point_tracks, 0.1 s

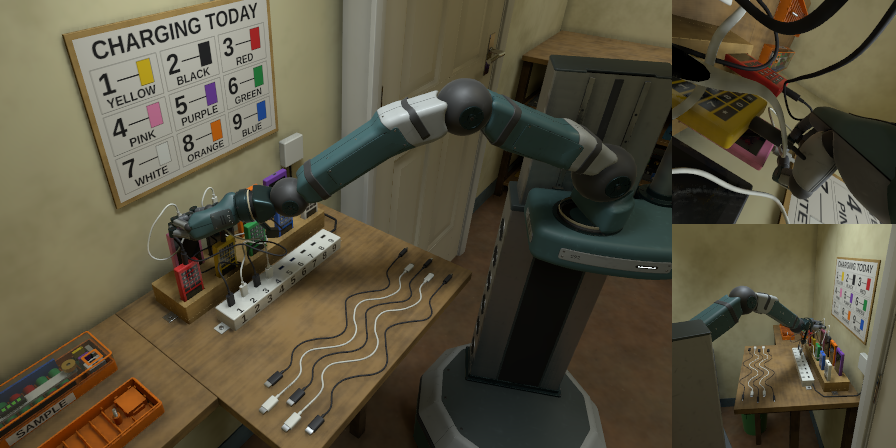R -317 -10 990, -82 -13 55, -54 48 -69, 0, tips 15 37 106, 18 56 109, 6 45 62. Base. Camera 749, 0 -81 -59
0: (218.0, 225.9, 0.924)
1: (180.1, 215.6, 0.997)
2: (172.5, 220.3, 0.983)
3: (0.015, 0.037, 0.106)
4: (0.018, 0.056, 0.109)
5: (0.006, 0.045, 0.062)
base: (0.000, 0.000, 0.000)

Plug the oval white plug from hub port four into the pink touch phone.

0: (218.8, 229.2, 0.929)
1: (181.1, 218.9, 1.002)
2: (173.6, 223.7, 0.988)
3: (0.020, 0.057, 0.093)
4: (0.024, 0.036, 0.094)
base: (0.000, 0.000, -0.001)
